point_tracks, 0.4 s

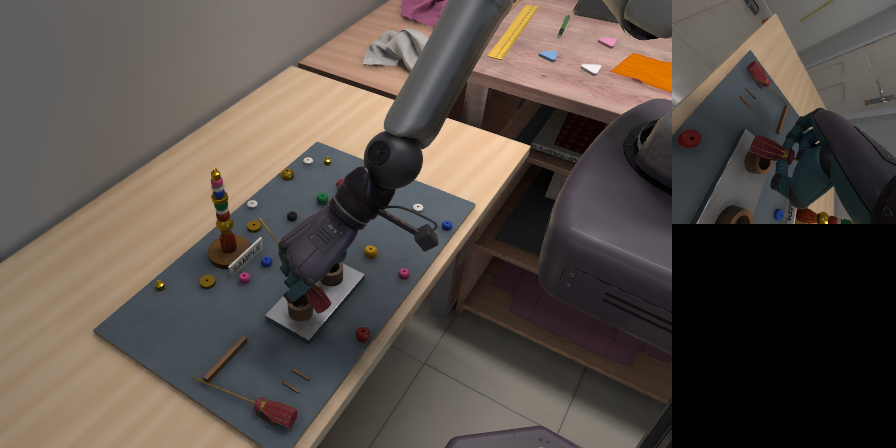R -47 92 873, -29 51 81, -63 53 -56, 4, tips 18 33 106, 18 60 108, 6 44 64, -10 43 57, -21 41 52. Base. Camera 1512, -1 -73 -68
0: (325.8, 246.5, 0.776)
1: (308.3, 280.4, 0.880)
2: (297.4, 290.2, 0.866)
3: (0.018, 0.033, 0.106)
4: (0.018, 0.060, 0.108)
5: (0.006, 0.044, 0.064)
6: (-0.010, 0.043, 0.057)
7: (-0.021, 0.041, 0.052)
base: (0.000, 0.000, 0.000)

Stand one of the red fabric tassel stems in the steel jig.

0: (360.3, 232.2, 0.800)
1: (321.6, 245.1, 0.905)
2: (312.6, 252.2, 0.894)
3: (0.018, 0.035, 0.105)
4: (0.018, 0.057, 0.106)
5: (0.006, 0.045, 0.064)
6: (-0.010, 0.043, 0.056)
7: (-0.021, 0.040, 0.052)
